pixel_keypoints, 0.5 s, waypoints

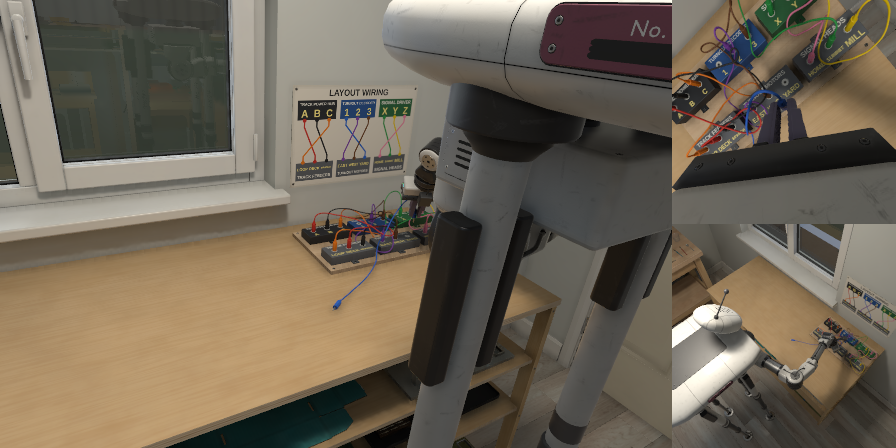R 223 -35 1260, -8 60 80, 100 6 6, 11. Base. Camera 616, 7 -91 -41

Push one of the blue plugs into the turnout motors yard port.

R575459539569490546576491541 B500500500
